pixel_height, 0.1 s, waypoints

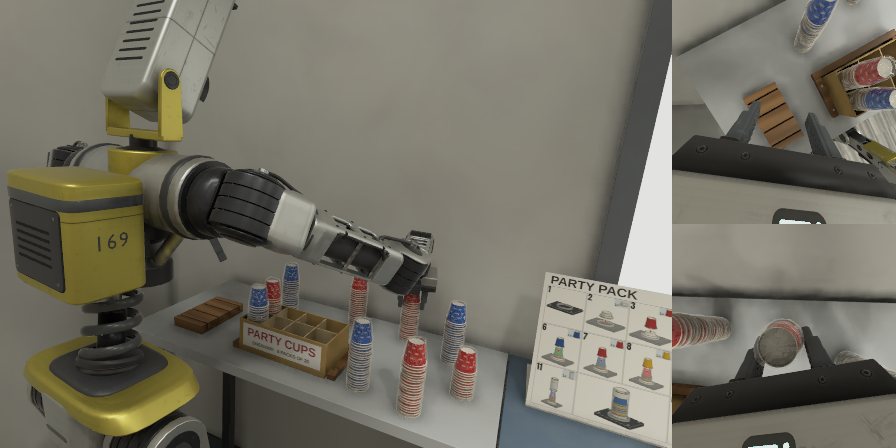R 238 447 1059, 7 92 39, 98 0 -18, 48. L -302 357 1117, 38 91 16, 40 0 -92, 63. Base. Camera 555, 2 22 98, 100 -7 0

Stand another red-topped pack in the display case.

R411293135500500501496 L219252198499500501500 B500500500
